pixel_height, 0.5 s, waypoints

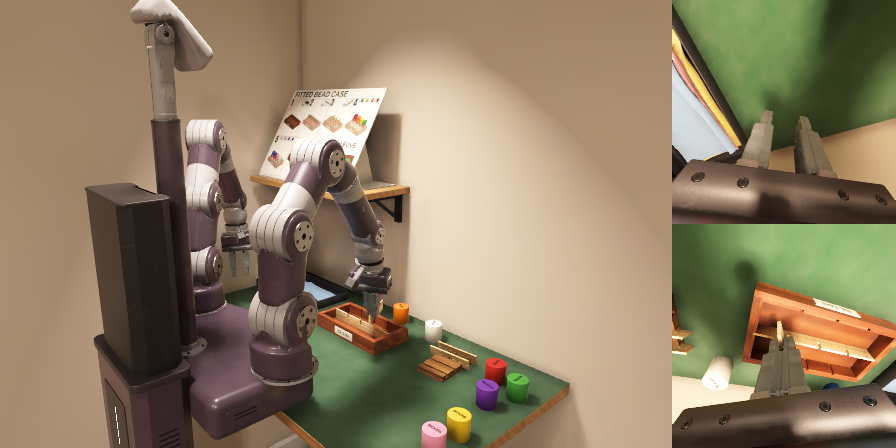R 91 520 1166, 8 98 18, -92 0 38, 3. L -297 511 1452, 4 100 0, -99 4 -16, 27. Base. Camera 613, 0 24 97, 100 0 0

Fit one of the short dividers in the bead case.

R342301086500552500497 L239270102 B500500500
